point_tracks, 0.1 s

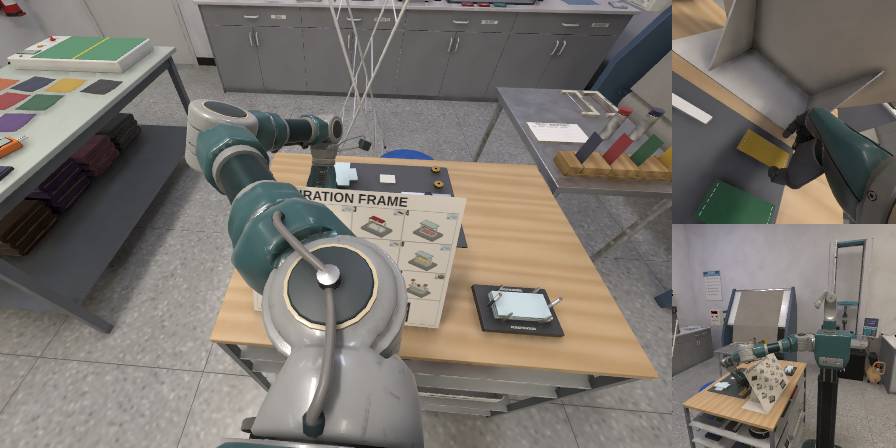R -21 -27 779, 1 65 76, -8 76 -65, 33, tips 15 14 124, 15 80 125, 6 44 74, -10 40 66, -21 39 60. Base. Head -86 50. Camera 639, 0 -64 -77
0: (326.3, 180.0, 0.687)
1: (328.5, 206.3, 0.796)
2: (326.5, 220.5, 0.762)
3: (0.015, 0.014, 0.124)
4: (0.015, 0.080, 0.125)
5: (0.006, 0.044, 0.074)
6: (-0.010, 0.040, 0.066)
7: (-0.021, 0.039, 0.060)
base: (0.000, 0.000, 0.000)
head: (-1.498, 0.874)

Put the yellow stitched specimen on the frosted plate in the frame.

0: (329.1, 188.0, 0.707)
1: (330.8, 212.4, 0.816)
2: (329.0, 226.8, 0.781)
3: (0.015, 0.013, 0.124)
5: (0.005, 0.044, 0.074)
6: (-0.010, 0.041, 0.066)
7: (-0.021, 0.038, 0.059)
head: (-1.496, 0.874)
